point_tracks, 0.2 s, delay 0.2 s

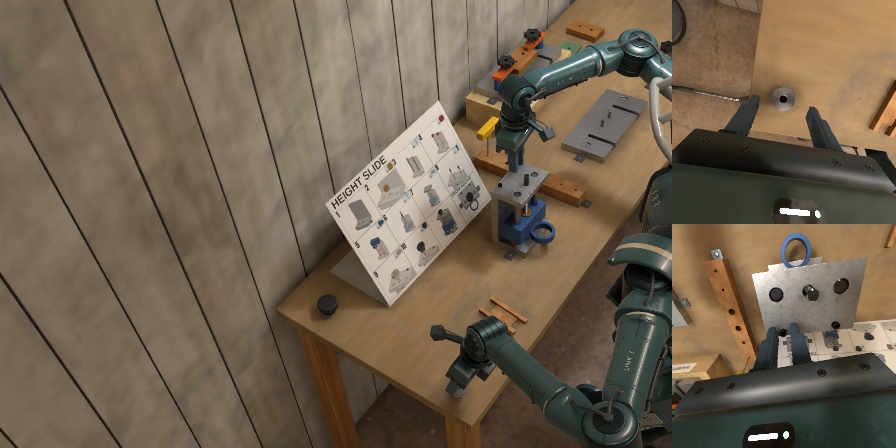R 418 -141 1899, 16 68 72, -55 66 -51, 17. L 261 316 1694, -9 52 85, 63 -63 46, 66. Base. Camera 1531, -15 -68 -72
0: (515.2, 122.9, 1.812)
1: (518.5, 157.4, 1.908)
2: (511.5, 167.5, 1.889)
10: (474.6, 353.1, 1.592)
11: (472.2, 360.9, 1.713)
12: (449.0, 390.4, 1.674)
base: (0.000, 0.000, 0.000)

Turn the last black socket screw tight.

0: (515.4, 123.3, 1.812)
1: (514.7, 159.7, 1.906)
2: (515.3, 165.7, 1.892)
10: (474.6, 353.2, 1.592)
11: (472.2, 360.9, 1.713)
12: (449.0, 390.5, 1.674)
